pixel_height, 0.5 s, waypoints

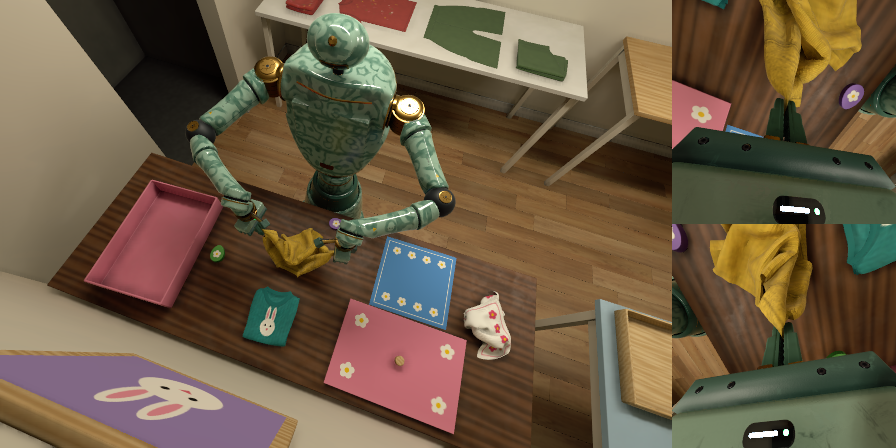R -225 961 417, 18 98 -7, -39 1 -92, 3. L 49 963 334, -14 99 2, 11 -1 99, 4. Base. Camera 1124, 4 90 42, 100 -5 0

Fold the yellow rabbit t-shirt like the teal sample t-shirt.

R257224216500500500502 L337248213500500500499 B500500500
